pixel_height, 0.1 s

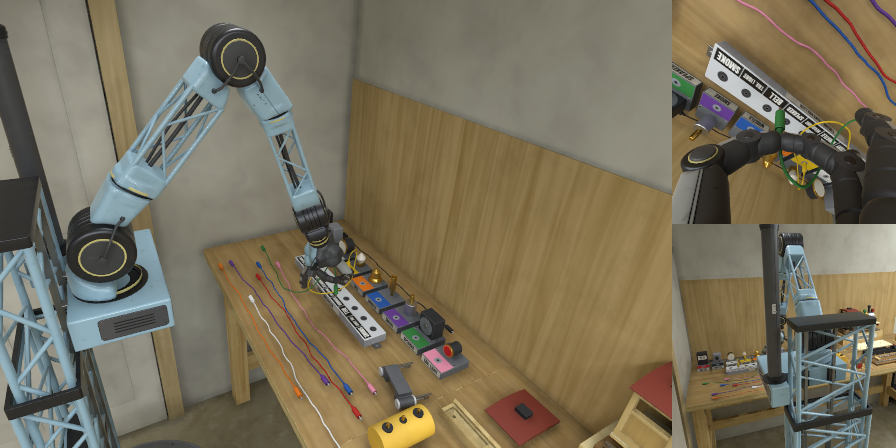R 31 821 1146, 27 94 21, -89 16 43, 0, tips 0 -14 159, 30 95 176, 0 3 161, -30 94 176. Base. Camera 973, 2 47 88, 100 -5 0

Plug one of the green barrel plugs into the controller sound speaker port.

R334277151513508501500t500524481i500500500m500465467r500500500 B500500500
